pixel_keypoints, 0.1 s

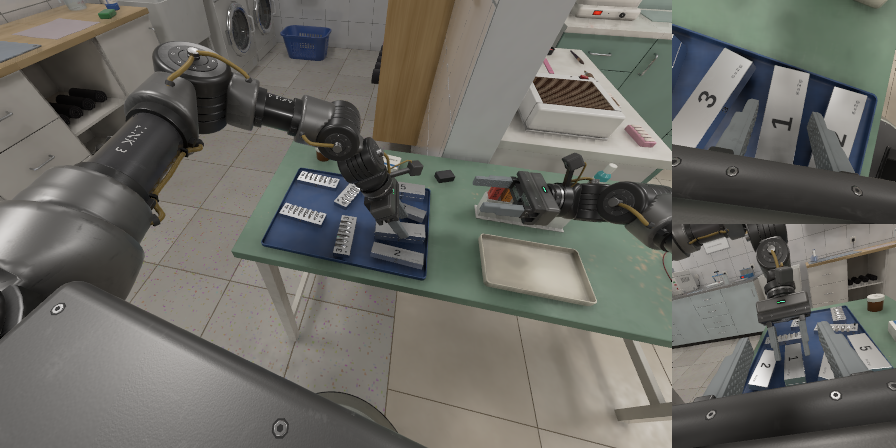R 307 -63 569, -99 -10 8, 12 -77 62, 68. L 161 -1 662, 54 59 60, -14 77 -62, 52. Camera 564, 0 -63 -78

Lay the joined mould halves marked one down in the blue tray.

R706461500 L545431452568503456568467459
